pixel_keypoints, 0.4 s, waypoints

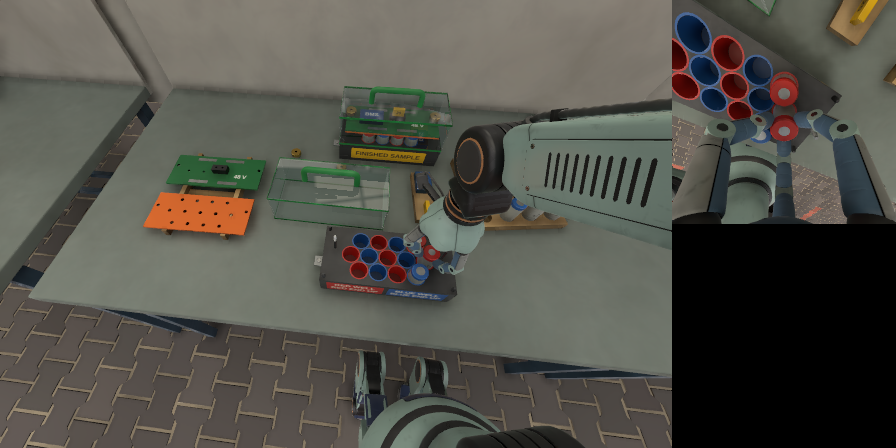R 182 55 508, 1 51 86, 99 9 -6, 26, tips 0 -21 146, 19 11 146, -18 10 146. Base. Camera 1417, 0 -51 -86

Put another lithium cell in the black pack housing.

R616498521585544516600546518t500514494i481490490m519490490 B500500500
